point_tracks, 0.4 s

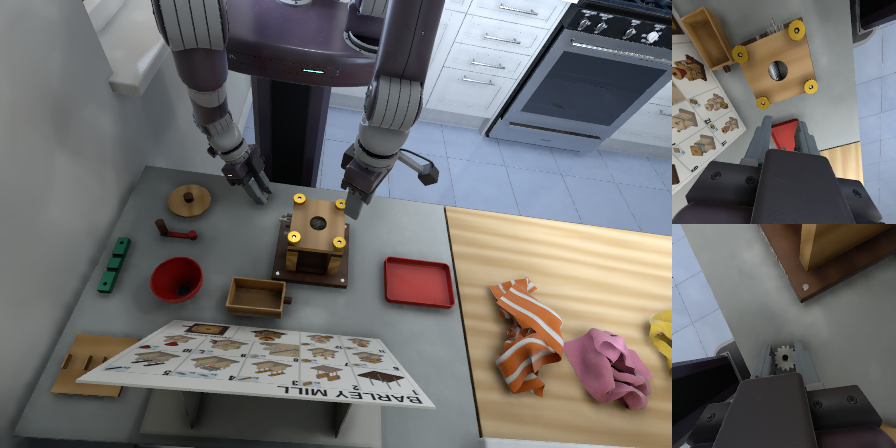R -185 -75 863, 33 66 67, -35 75 -57, 30. L 41 -37 627, -15 54 83, 54 -65 53, 34. Base. Camera 716, 15 -55 -83
0: (237.6, 156.1, 0.782)
1: (266.8, 186.9, 0.877)
2: (257.6, 200.5, 0.849)
10: (372.9, 157.1, 0.528)
11: (364.5, 193.9, 0.642)
12: (349.7, 212.2, 0.613)
base: (0.000, 0.000, 0.000)

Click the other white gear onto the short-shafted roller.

0: (237.0, 149.6, 0.765)
1: (264.0, 185.7, 0.851)
2: (260.2, 191.3, 0.840)
10: (373.0, 157.3, 0.528)
11: (364.5, 194.0, 0.642)
12: (349.7, 212.4, 0.613)
